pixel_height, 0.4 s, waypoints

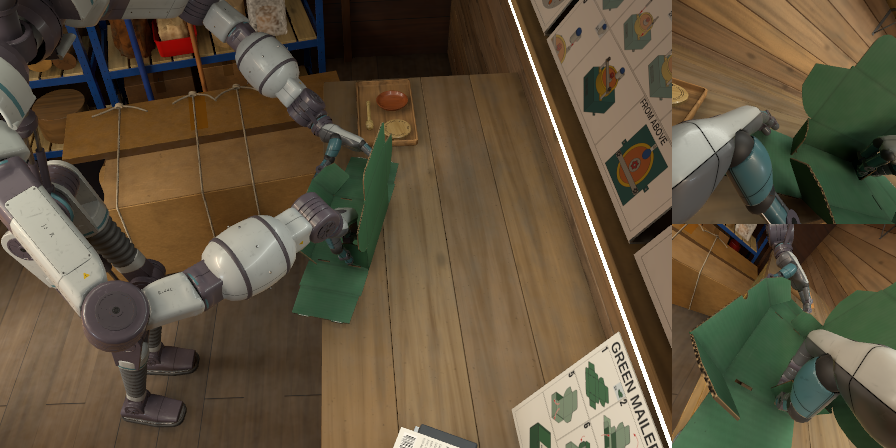R -34 1252 1083, 21 97 -10, 35 2 94, 0, tips 18 39 152, 27 58 152, 9 56 73. L -29 1252 1341, 0 50 -87, -100 0 0, 119, tips 21 31 141, 30 -147 142, 6 -148 143. Base. Camera 1278, -4 73 68, 100 5 0

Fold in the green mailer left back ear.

R348259000504499504500t506532488i504476486m500500506 L350189021500500501500t500500500i500500500m500500500 B500500500
